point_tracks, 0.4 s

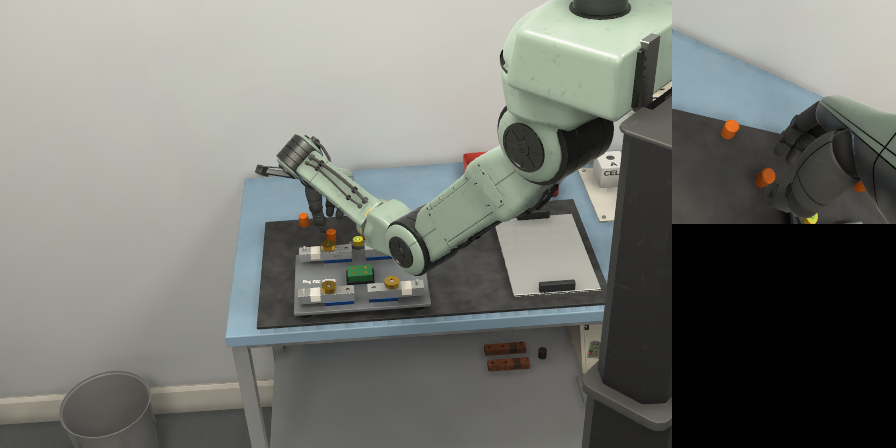R -15 -14 2009, 8 81 58, 43 -55 71, 36, tips 19 28 148, 31 84 150, 8 84 150, -14 49 79. Base. Camera 1222, -8 -81 -58
0: (322.9, 169.7, 1.939)
1: (322.1, 223.9, 1.989)
2: (333.5, 209.6, 2.029)
3: (0.019, 0.028, 0.148)
4: (0.031, 0.084, 0.150)
5: (0.008, 0.084, 0.150)
6: (-0.014, 0.049, 0.079)
base: (0.000, 0.000, 0.000)

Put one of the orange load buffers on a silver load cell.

0: (322.9, 174.8, 1.949)
1: (322.4, 228.1, 2.000)
2: (332.6, 215.4, 2.036)
3: (0.020, 0.035, 0.147)
4: (0.031, 0.080, 0.149)
5: (0.008, 0.081, 0.149)
